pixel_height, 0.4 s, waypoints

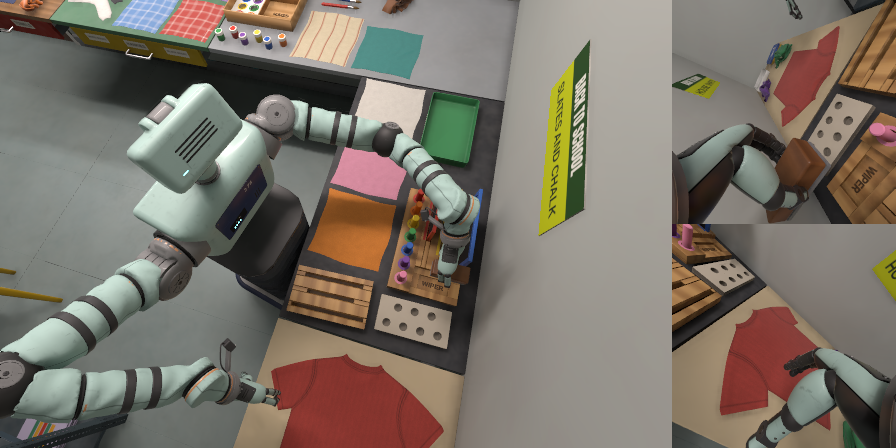R -244 877 -94, -11 99 6, 87 12 -47, 81, tips 13 -10 103, 18 89 104, 3 90 105. L 239 833 180, 26 96 -7, 28 0 96, 36, tips 13 -12 104, 17 -61 105, 4 -62 105. Base. Camera 1049, -6 93 36, 100 6 0

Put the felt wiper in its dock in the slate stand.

R259384173 L435280091500500500485t502474493i500516496m500510497 B500500500
